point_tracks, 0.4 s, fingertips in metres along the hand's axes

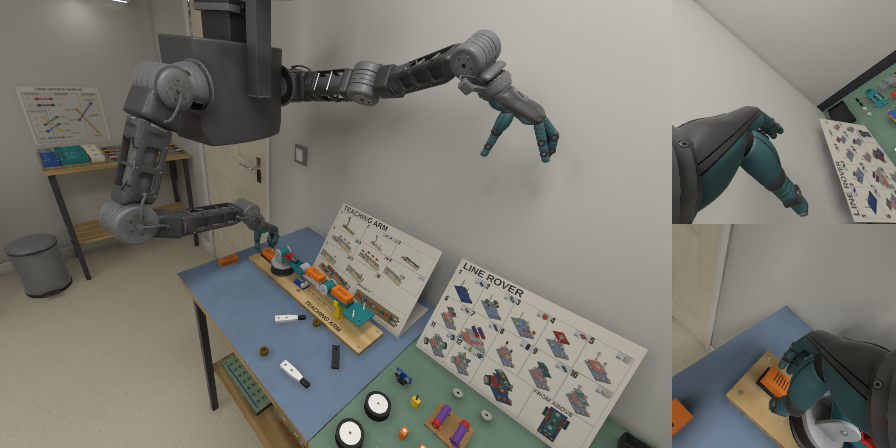R -278 91 1199, -11 89 45, 57 -31 76, 46, tips 15 16 124, 24 77 125, 6 77 125, -10 41 62. L 391 -154 664, 15 79 59, -85 -19 48, 96, tips 15 12 123, 21 -106 124, 4 -106 125, -13 -107 122. Base. Camera 1591, 10 -88 -47
0: (264.7, 218.9, 1.146)
1: (258.1, 249.1, 1.174)
2: (270.6, 243.0, 1.224)
3 thumb: (0.015, 0.016, 0.124)
4 index: (0.024, 0.077, 0.125)
5 middle: (0.006, 0.077, 0.125)
6 ring: (-0.010, 0.041, 0.062)
10: (525.5, 95.5, 0.594)
11: (484.7, 150.5, 0.692)
12: (545.2, 154.8, 0.636)
13 thumb: (0.015, 0.012, 0.123)
14 index: (0.021, -0.106, 0.124)
15 middle: (0.004, -0.106, 0.125)
16 ring: (-0.013, -0.107, 0.122)
base: (0.000, 0.000, 0.000)

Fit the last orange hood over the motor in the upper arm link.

0: (250.3, 217.4, 1.131)
1: (248.3, 249.2, 1.158)
2: (254.0, 240.5, 1.216)
3 thumb: (0.015, 0.017, 0.124)
6 ring: (-0.010, 0.040, 0.066)
10: (525.6, 95.4, 0.593)
11: (484.7, 150.5, 0.692)
12: (545.2, 154.8, 0.636)
